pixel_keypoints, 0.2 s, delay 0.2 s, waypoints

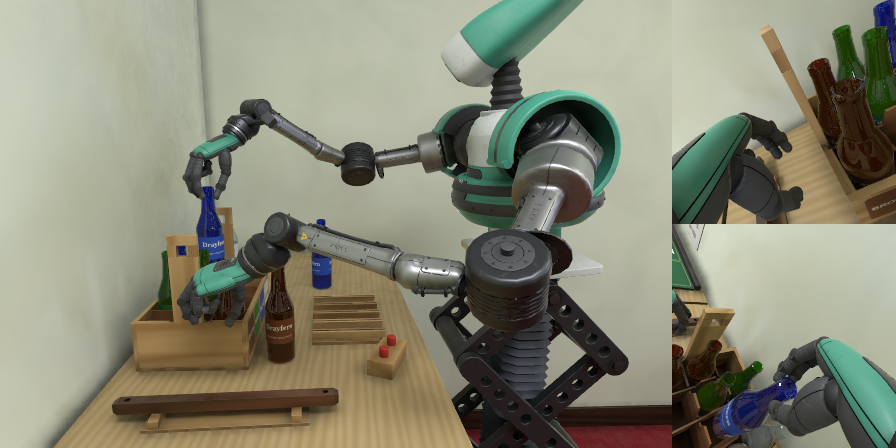R -277 -67 960, -11 99 13, -78 0 -63, 20, tips 15 30 124, 24 65 125, 6 65 125, -10 42 56, -22 41 51. L -217 164 775, -20 90 39, 98 18 9, 42, tips 15 -18 124, 24 -75 125, 6 -75 126, -10 -40 66, -21 -39 60. Base. Camera 1238, -1 -98 -21

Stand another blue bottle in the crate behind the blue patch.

R378384505379466500368465509t502522492i498489497m500489496r500500500l500500500 L384549500396641500358633500t500500500m500500500r500500500l500500498 B500500500
